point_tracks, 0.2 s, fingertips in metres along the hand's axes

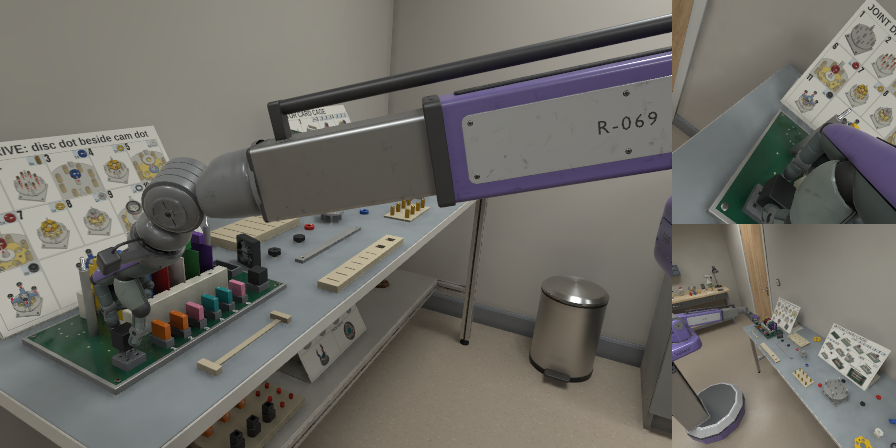R -278 143 620, -2 95 31, -86 -18 48, 4, tips 16 29 122, 15 64 123, 7 33 71, -8 28 65, -17 31 56. Base. Camera 394, 2 -95 -32
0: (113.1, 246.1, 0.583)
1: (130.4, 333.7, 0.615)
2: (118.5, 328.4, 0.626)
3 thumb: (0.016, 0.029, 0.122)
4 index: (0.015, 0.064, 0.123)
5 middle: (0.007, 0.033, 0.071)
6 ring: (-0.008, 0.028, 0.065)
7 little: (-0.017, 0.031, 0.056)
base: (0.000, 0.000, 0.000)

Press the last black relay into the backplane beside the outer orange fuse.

0: (112.2, 247.1, 0.583)
1: (129.4, 334.0, 0.616)
2: (119.7, 329.8, 0.625)
3 thumb: (0.017, 0.047, 0.115)
4 index: (0.017, 0.049, 0.119)
6 ring: (-0.008, 0.029, 0.063)
7 little: (-0.016, 0.031, 0.058)
